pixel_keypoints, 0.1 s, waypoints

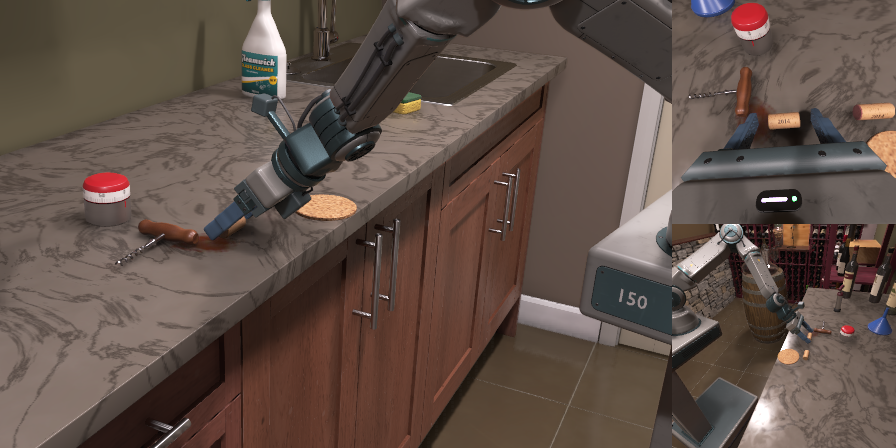R -140 -6 1134, -67 50 54, 43 -33 84, 76. Camera 452, 4 -92 -38

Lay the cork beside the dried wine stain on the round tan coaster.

R453421500391496528400489474
